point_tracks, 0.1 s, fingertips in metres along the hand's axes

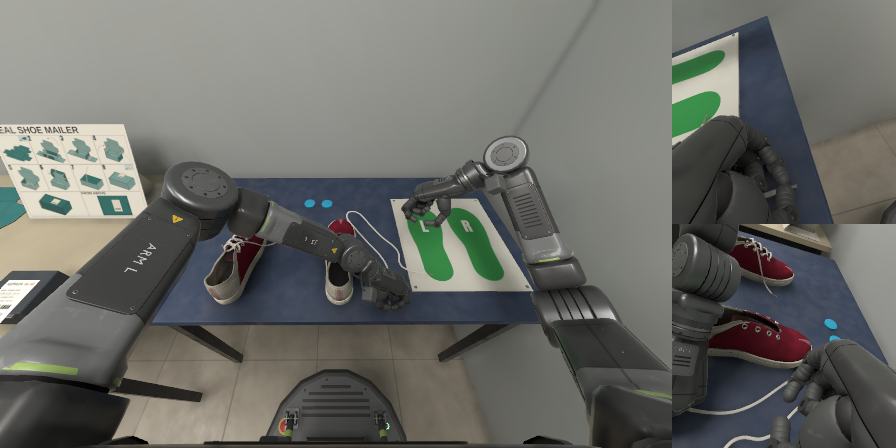R 210 1 566, -10 81 58, -90 -32 28, 6, tips 18 32 106, 18 61 108, 7 44 74, -10 40 66, -21 39 59. L 146 226 596, 5 85 52, -99 11 -9, 0, tips 18 -39 107, 20 -51 109, 6 -44 67, -10 -42 60, -22 -40 54. Base. Head 0 46. Camera 602, 0 -66 -76
0: (435.5, 179.7, 0.497)
1: (423.5, 225.1, 0.562)
2: (413.2, 221.8, 0.570)
3 thumb: (0.018, 0.032, 0.106)
4 index: (0.018, 0.061, 0.108)
5 middle: (0.007, 0.044, 0.074)
6 ring: (-0.010, 0.040, 0.066)
7 little: (-0.021, 0.039, 0.059)
10: (393.7, 274.9, 0.534)
11: (386.1, 308.5, 0.596)
12: (393.3, 307.4, 0.597)
13 thumb: (0.018, -0.039, 0.107)
14 index: (0.020, -0.051, 0.109)
15 middle: (0.006, -0.044, 0.067)
16 ring: (-0.010, -0.042, 0.060)
17 little: (-0.022, -0.040, 0.054)
base: (0.000, 0.000, 0.000)
head: (-0.001, 0.800)

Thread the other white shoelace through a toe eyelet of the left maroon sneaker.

0: (435.8, 179.7, 0.497)
1: (423.7, 225.2, 0.562)
2: (413.3, 221.9, 0.570)
3 thumb: (0.018, 0.032, 0.107)
4 index: (0.018, 0.062, 0.108)
5 middle: (0.007, 0.044, 0.075)
10: (390.8, 279.9, 0.532)
11: (383.0, 313.1, 0.594)
12: (390.4, 312.2, 0.595)
13 thumb: (0.018, -0.042, 0.106)
14 index: (0.020, -0.048, 0.106)
15 middle: (0.006, -0.044, 0.068)
16 ring: (-0.010, -0.041, 0.059)
